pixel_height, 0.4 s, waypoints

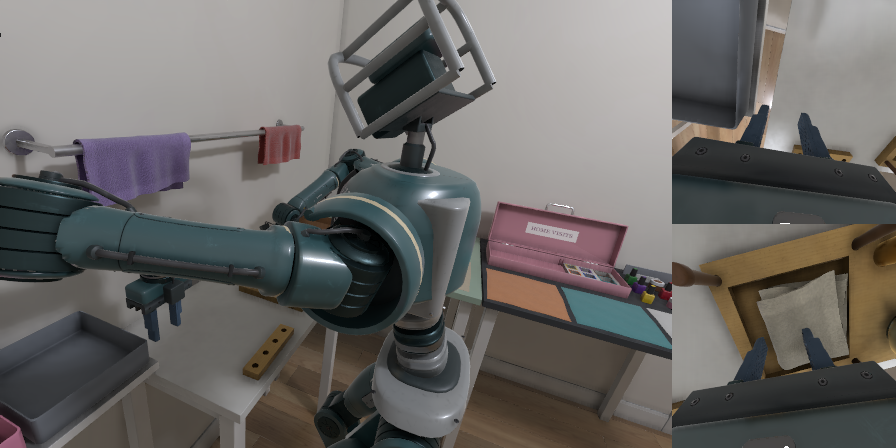R -111 531 905, -2 99 13, 38 -12 92, 50. L -301 469 552, 0 100 1, 38 -1 93, 42. Base. Camera 586, 4 36 93, 99 -10 0

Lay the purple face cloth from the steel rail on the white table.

R277245173488500505500 L164322126 B500500500
